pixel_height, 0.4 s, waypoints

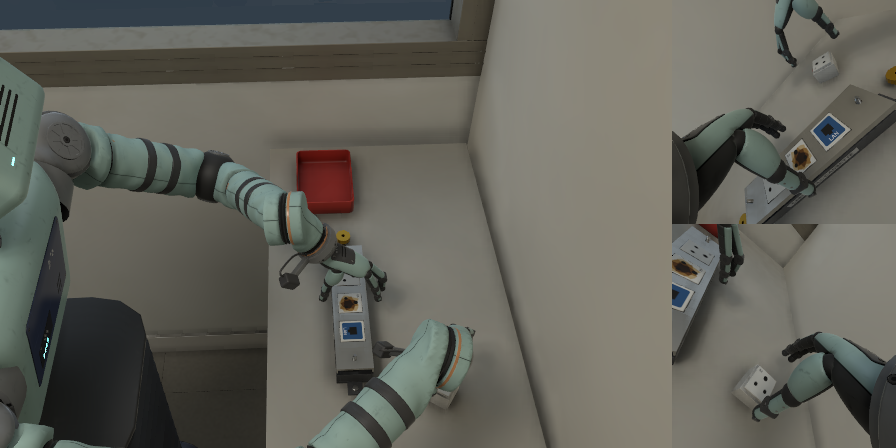R 172 934 558, 0 100 0, 53 0 85, 76, tips 13 -5 105, 18 83 106, 3 84 106. L 30 940 695, 0 100 0, -100 0 -5, 76, tips 13 5 105, 18 -84 106, 3 -83 105. Base. Camera 1011, 0 74 67, 100 -1 0

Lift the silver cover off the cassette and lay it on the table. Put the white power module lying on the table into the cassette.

R440379034500500500499t500500500i500500500m500500500 L350302047500500500499i500500500m500500500 B500500500
